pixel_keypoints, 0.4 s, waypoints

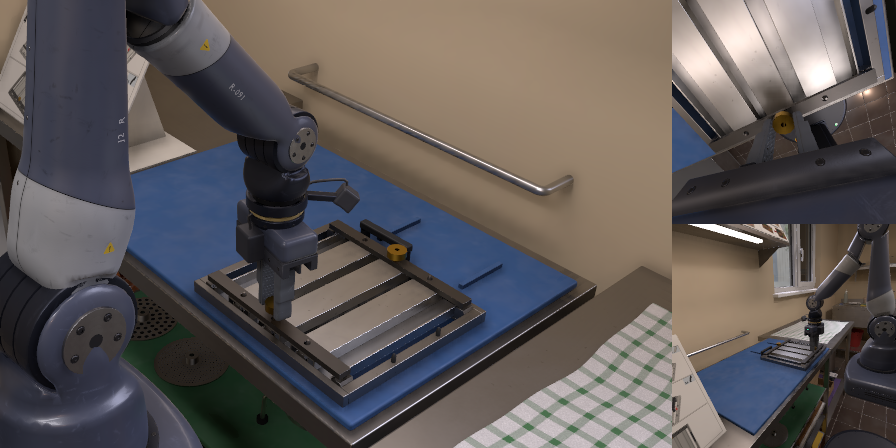R -74 94 1043, -5 86 52, 55 46 -70, 27. Base. Camera 694, 5 -86 -51

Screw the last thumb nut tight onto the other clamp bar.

R439493503431608499445631506
